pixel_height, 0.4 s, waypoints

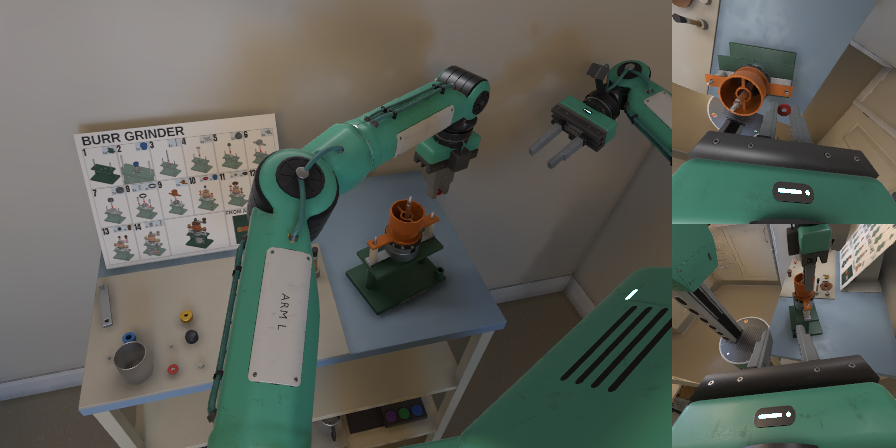R 418 539 729, -75 47 -46, -52 -1 85, 36. L 216 598 690, 0 100 0, 88 0 48, 19. Base. Camera 841, 2 71 70, 100 -3 0

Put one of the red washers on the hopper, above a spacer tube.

R543154303500500500500 L434204196501500500482 B500500500
